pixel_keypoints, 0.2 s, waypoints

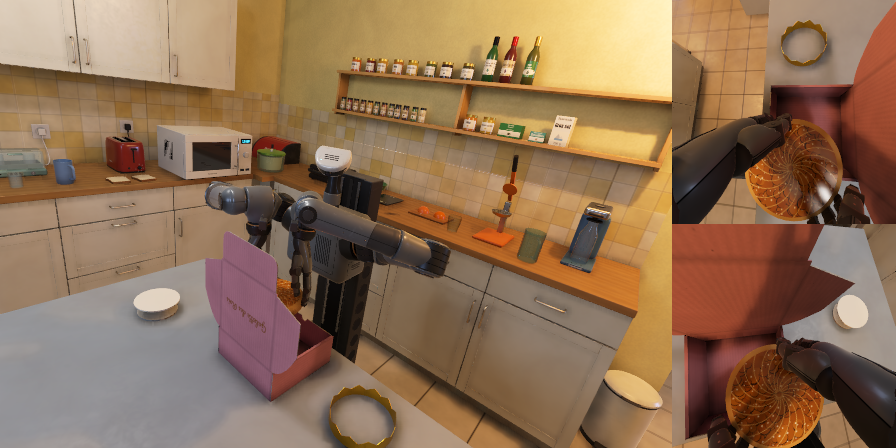R -178 154 946, 54 80 28, -84 53 10, 31, tips 62 93 83, 32 136 104, 6 145 110, -21 137 105. L -155 152 950, -78 60 17, -62 -76 -19, 32, tips 62 -93 84, 33 -137 103, 6 -145 109, -21 -136 106. Base. Camera 677, 13 -93 -34

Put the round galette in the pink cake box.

R415546471449591473437605472t501500500i500497502m500496503r500501499 L484557475445588474453604471t500501500i499504504m500504504r500502502 B500500500
